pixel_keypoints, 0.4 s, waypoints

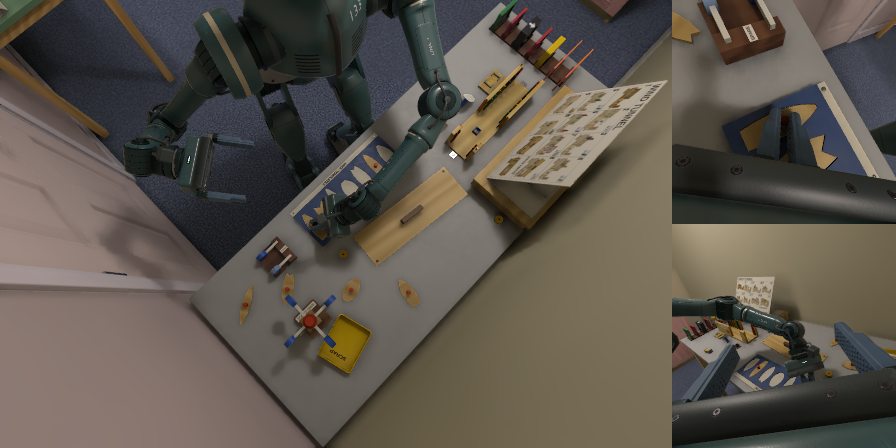R -192 -110 795, 99 11 9, -9 96 -26, 110. L -59 2 1082, -63 23 74, -14 -97 19, 10. Base. Camera 1827, -1 -19 -98

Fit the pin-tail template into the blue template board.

R349409500 L505484500478489501479510499 B500500500
